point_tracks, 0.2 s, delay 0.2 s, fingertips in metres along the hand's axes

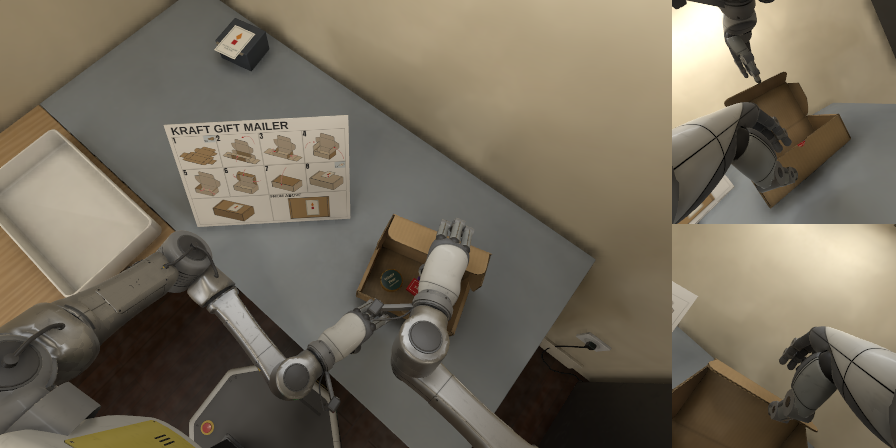R 203 42 778, 26 -20 94, 34 -90 -29, 60, tips 12 13 134, 25 89 135, 6 89 135, -11 89 131. L 90 230 906, 51 1 86, -56 76 32, 34, tips 14 -26 134, 25 -76 136, 6 -76 135, -11 -73 131. Base. Camera 1026, -2 -35 -93
0: (438.4, 263.0, 0.665)
1: (430.9, 262.4, 0.790)
2: (447.7, 226.2, 0.767)
3 thumb: (0.012, 0.013, 0.134)
4 index: (0.025, 0.089, 0.135)
5 middle: (0.006, 0.089, 0.135)
6 ring: (-0.011, 0.089, 0.131)
10: (349.7, 336.4, 0.802)
11: (367.8, 332.3, 0.914)
12: (382.1, 316.0, 0.897)
13 thumb: (0.014, -0.026, 0.134)
14 index: (0.025, -0.076, 0.136)
15 middle: (0.006, -0.076, 0.135)
16 ring: (-0.011, -0.073, 0.131)
base: (0.000, 0.000, 0.000)

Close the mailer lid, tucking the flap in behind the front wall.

0: (460.8, 210.2, 0.669)
1: (440.3, 240.2, 0.783)
2: (455.7, 203.4, 0.791)
3 thumb: (0.013, 0.012, 0.134)
4 index: (0.025, 0.090, 0.135)
5 middle: (0.006, 0.090, 0.135)
6 ring: (-0.011, 0.090, 0.131)
10: (358.1, 347.2, 0.823)
11: (358.8, 329.5, 0.950)
12: (393.0, 323.9, 0.915)
13 thumb: (0.011, -0.008, 0.134)
14 index: (0.025, -0.094, 0.136)
15 middle: (0.006, -0.094, 0.135)
16 ring: (-0.011, -0.094, 0.131)
